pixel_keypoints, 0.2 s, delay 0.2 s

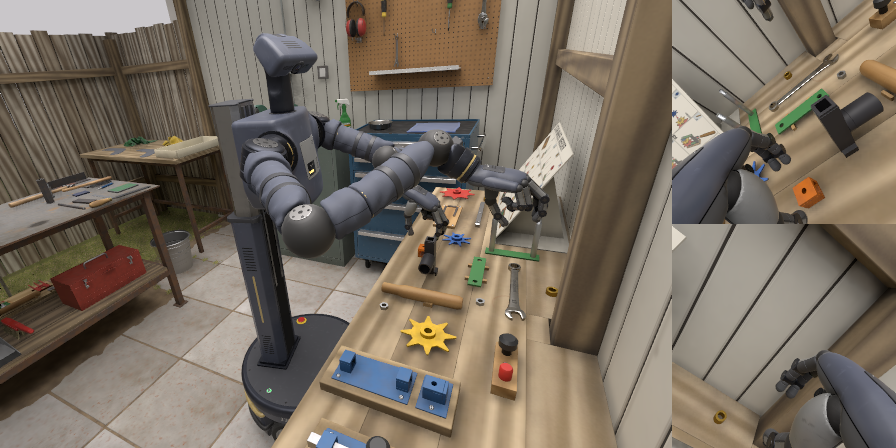R 372 -14 702, 42 87 27, 80 -22 -55, 43, tips 15 18 124, 24 75 125, 6 76 125, -10 40 66, -21 39 60. L 238 24 938, 10 90 42, -89 -11 44, 53, tips 15 -13 124, 23 -81 125, 6 -81 125, -10 -40 66, -21 -39 60. Base. Camera 508, -8 -90 -42

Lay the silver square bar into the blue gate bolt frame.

R663408501t500500500i500499500m500499500r500500500l500500500 L588452501572511503602516500t500501500i500500500m500501500r500500500l500500500 B500500500
